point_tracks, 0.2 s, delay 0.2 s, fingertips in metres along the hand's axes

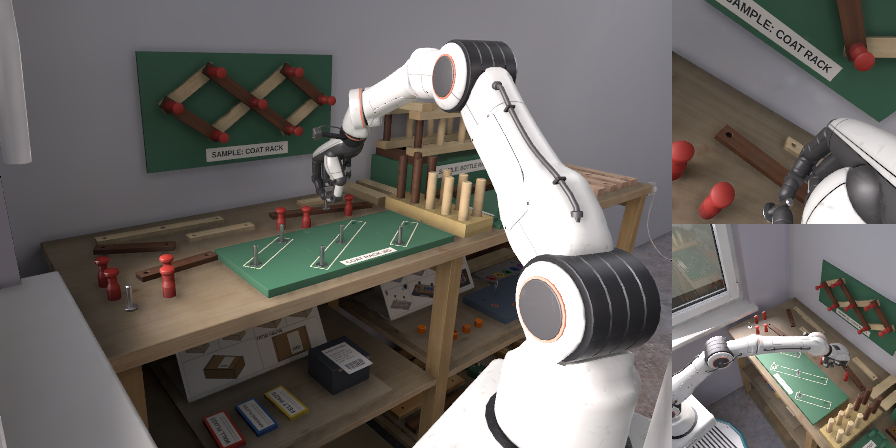R -23 -60 1317, -4 94 35, -46 -32 83, 0, tips 24 52 154, 27 78 156, 9 63 92, -14 59 83, -30 58 74. Base. Camera 444, 3 -94 -34
0: (327.8, 154.9, 1.275)
1: (328.1, 201.2, 1.308)
2: (324.7, 199.0, 1.325)
3 thumb: (0.024, 0.052, 0.154)
4 index: (0.027, 0.078, 0.156)
5 middle: (0.009, 0.063, 0.092)
6 ring: (-0.014, 0.059, 0.083)
7 little: (-0.030, 0.058, 0.074)
base: (0.000, 0.000, 0.000)

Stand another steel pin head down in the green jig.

0: (355.8, 160.4, 1.232)
1: (354.8, 207.9, 1.268)
2: (351.0, 205.4, 1.284)
3 thumb: (0.025, 0.055, 0.153)
4 index: (0.027, 0.075, 0.155)
6 ring: (-0.014, 0.060, 0.082)
